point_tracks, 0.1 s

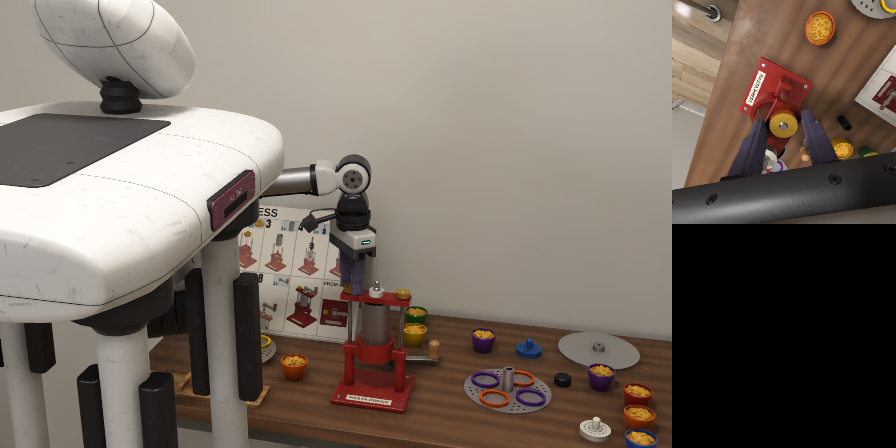R 30 118 1611, -1 94 33, -43 -30 85, 38. Base. Camera 874, 1 -94 -33
0: (351.5, 225.5, 1.572)
1: (357.1, 288.5, 1.587)
2: (343.9, 277.9, 1.636)
base: (0.000, 0.000, 0.000)

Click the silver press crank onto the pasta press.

0: (351.5, 222.5, 1.570)
1: (357.1, 285.7, 1.585)
2: (344.0, 275.1, 1.634)
